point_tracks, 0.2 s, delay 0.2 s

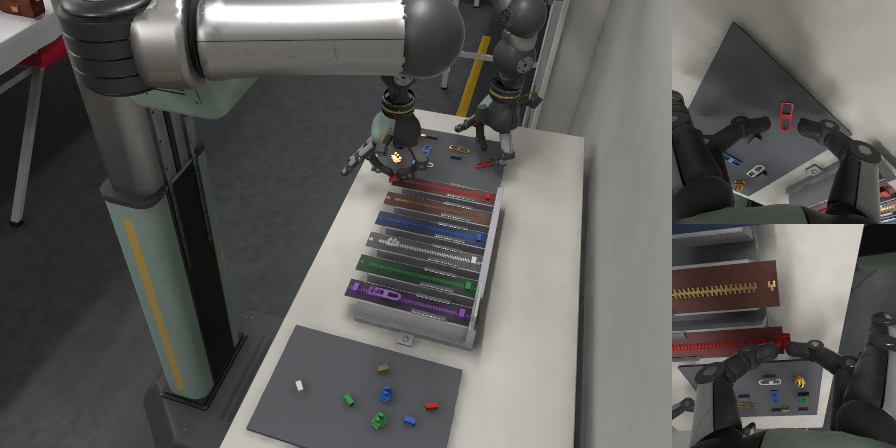R 114 -96 1155, 1 74 67, -95 -21 25, 6, tips 0 -15 129, 23 93 137, 0 9 131, -23 93 137. L 327 -147 1249, -2 71 70, 32 67 -67, 27, tips 0 23 129, 23 -102 129, 0 -21 131, -23 -99 132. Base. Camera 761, 0 -74 -67
0: (395.9, 122.6, 1.075)
1: (399.0, 175.8, 1.152)
2: (386.1, 173.3, 1.159)
3: (0.000, -0.015, 0.129)
4: (0.023, 0.093, 0.137)
5: (0.000, 0.009, 0.131)
6: (-0.023, 0.093, 0.137)
10: (500.0, 106.7, 1.164)
11: (493.2, 161.0, 1.233)
12: (482.3, 148.1, 1.264)
13: (0.000, 0.023, 0.129)
14: (0.023, -0.102, 0.129)
15: (0.000, -0.021, 0.131)
16: (-0.023, -0.099, 0.132)
base: (0.000, 0.000, 0.000)

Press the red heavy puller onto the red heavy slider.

0: (408.9, 125.6, 1.070)
1: (409.5, 178.5, 1.148)
2: (399.6, 176.6, 1.153)
3: (0.000, -0.013, 0.128)
5: (0.000, 0.006, 0.129)
6: (-0.023, 0.096, 0.134)
10: (497.8, 115.9, 1.178)
11: (489.9, 167.5, 1.251)
12: (481.8, 157.7, 1.274)
13: (0.000, 0.017, 0.129)
14: (0.023, -0.102, 0.130)
15: (0.000, -0.016, 0.131)
16: (-0.023, -0.103, 0.129)
